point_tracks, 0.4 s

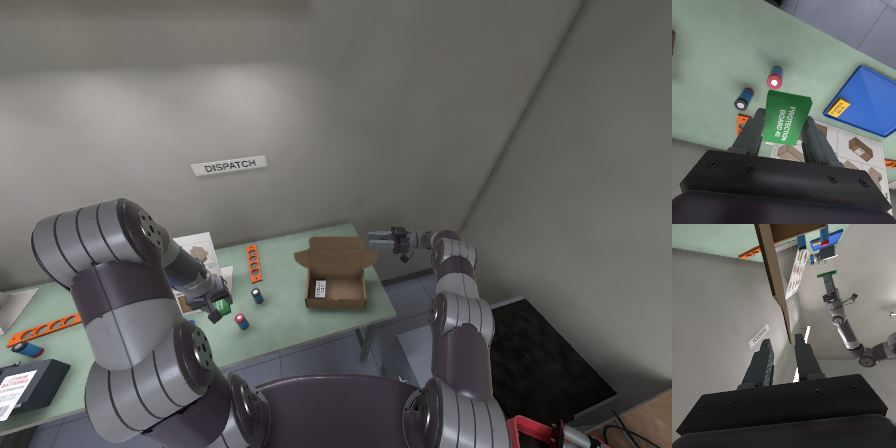R 132 57 817, -100 -1 1, -2 65 -76, 31. L -362 245 693, -10 59 80, -89 31 -34, 51. Base. Camera 847, 0 -72 -69
0: (404.1, 239.0, 0.815)
1: (370.3, 233.8, 0.836)
2: (371.8, 243.7, 0.797)
10: (203.5, 288.7, 0.596)
11: (205.6, 307.4, 0.681)
12: (230.1, 297.5, 0.705)
base: (0.000, 0.000, 0.000)

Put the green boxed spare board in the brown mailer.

0: (404.3, 239.0, 0.815)
1: (370.5, 233.8, 0.836)
2: (372.0, 243.7, 0.797)
10: (241.4, 283.2, 0.611)
11: (240.8, 299.2, 0.702)
12: (263.4, 294.3, 0.715)
